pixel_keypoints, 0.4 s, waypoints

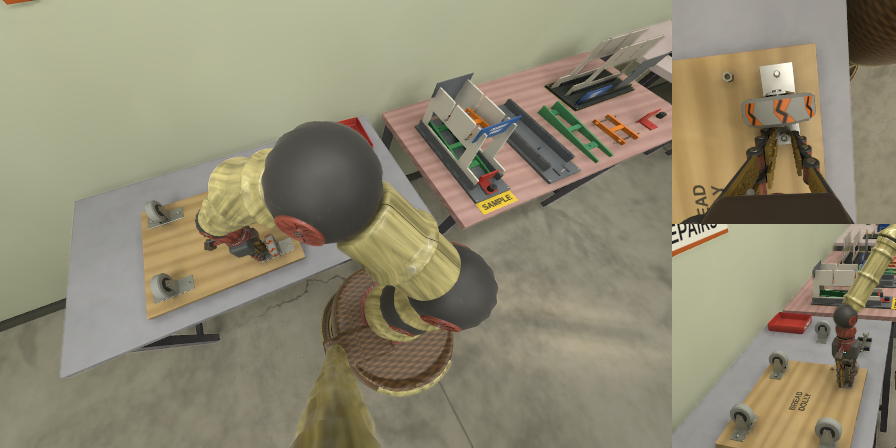R -264 101 778, 6 39 92, 33 86 -39, 21. Camera 799, 0 -43 -91

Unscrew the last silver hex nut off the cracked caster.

R409526501424538496424546506
